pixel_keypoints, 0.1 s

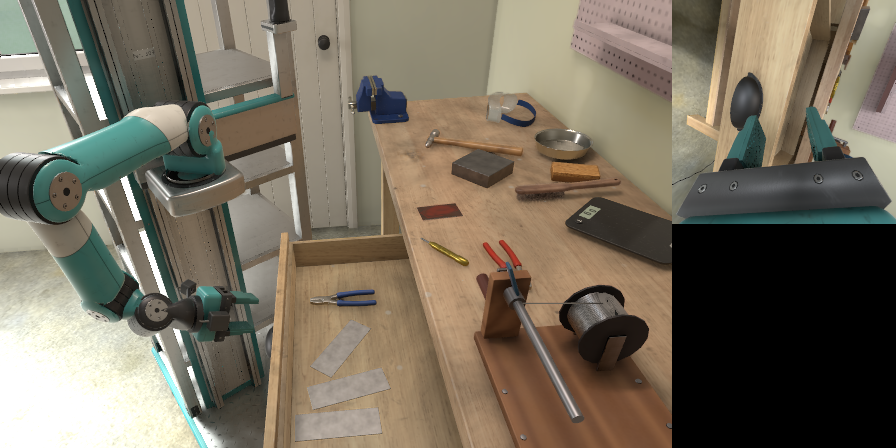R -180 180 960, 81 9 58, 20 -97 -14, 50. Camera 804, -6 -83 -56

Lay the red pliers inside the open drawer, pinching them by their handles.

R367604459417635471422582488
